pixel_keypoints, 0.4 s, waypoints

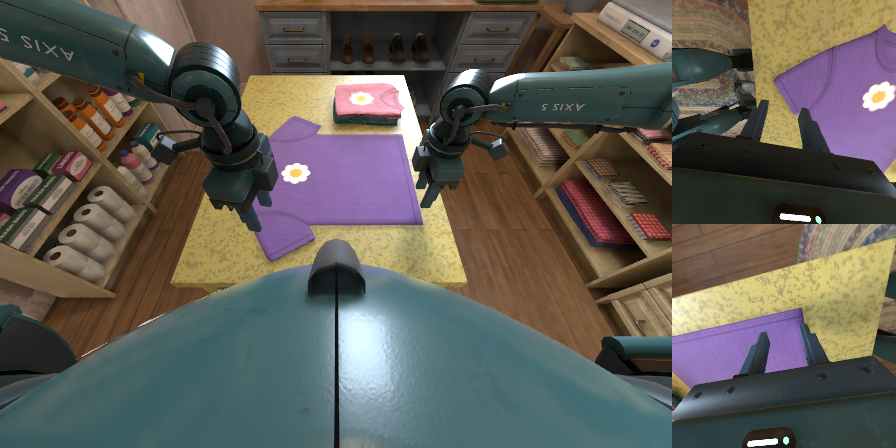R 189 -66 536, -1 56 83, 0 83 -56, 43. L -129 -20 422, 0 57 82, 18 -81 56, 43. Base. Head 0 56. Camera 1281, 0 -56 -83

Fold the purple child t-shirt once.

R605390512582442507587471515 L402419591426473566420512577 B500500500
